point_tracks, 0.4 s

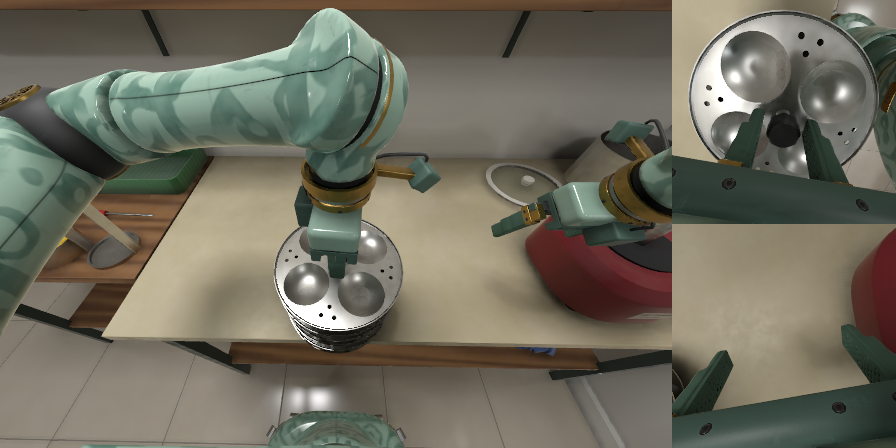R 329 9 367, 1 31 95, 100 0 -1, 110. L 4 44 318, 1 64 77, -11 76 -64, 40. Base. Camera 468, 0 -64 -77
0: (625.6, 198.5, 0.253)
1: (495.8, 228.5, 0.367)
2: (575.5, 228.6, 0.367)
10: (338.2, 190.7, 0.226)
11: (335.8, 273.2, 0.299)
12: (339.9, 237.2, 0.338)
base: (0.000, 0.000, 0.000)

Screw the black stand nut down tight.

0: (625.4, 198.7, 0.253)
1: (495.7, 228.6, 0.368)
2: (575.5, 228.7, 0.367)
10: (337.2, 187.7, 0.225)
11: (329.5, 270.3, 0.299)
12: (344.5, 236.6, 0.335)
